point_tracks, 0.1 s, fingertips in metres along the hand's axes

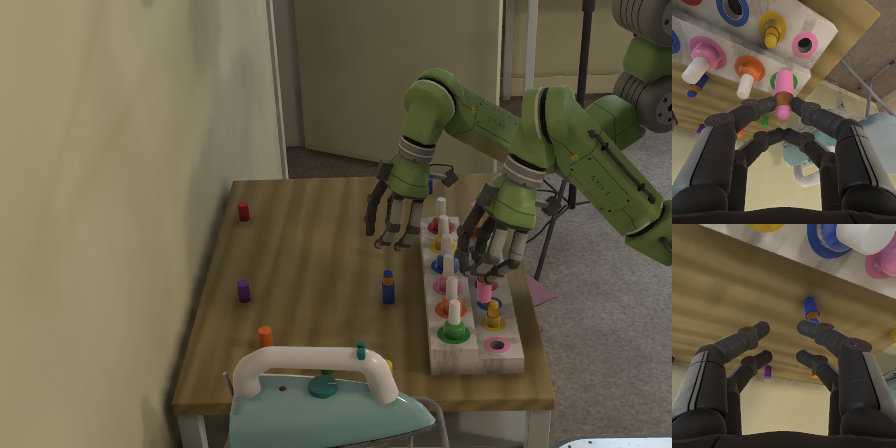R 83 20 1588, -28 87 41, 30 49 -82, 27, tips 18 -22 147, 18 22 147, -18 21 146, -18 -22 147. L 208 68 1393, -35 87 35, 37 47 -80, 10, tips 18 12 146, 18 -14 146, -18 -5 143, -18 6 143. Base. Camera 946, -5 -85 -52
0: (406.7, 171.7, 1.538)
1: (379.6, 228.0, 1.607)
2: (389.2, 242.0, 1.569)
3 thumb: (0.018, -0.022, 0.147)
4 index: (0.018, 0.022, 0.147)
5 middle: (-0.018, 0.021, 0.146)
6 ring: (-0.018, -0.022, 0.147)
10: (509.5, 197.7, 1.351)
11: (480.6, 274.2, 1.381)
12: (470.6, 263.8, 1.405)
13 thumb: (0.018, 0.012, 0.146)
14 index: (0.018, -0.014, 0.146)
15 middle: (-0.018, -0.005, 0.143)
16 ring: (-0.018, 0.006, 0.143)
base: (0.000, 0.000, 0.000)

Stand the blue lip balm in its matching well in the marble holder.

0: (400.6, 187.8, 1.512)
1: (372.5, 245.5, 1.577)
2: (384.2, 259.8, 1.539)
6 ring: (-0.018, -0.021, 0.146)
10: (520.2, 229.9, 1.356)
11: (490.9, 304.4, 1.387)
12: (483.7, 297.4, 1.403)
13 thumb: (0.018, -0.004, 0.138)
14 index: (0.018, 0.011, 0.133)
15 middle: (-0.018, 0.010, 0.135)
16 ring: (-0.018, -0.009, 0.135)
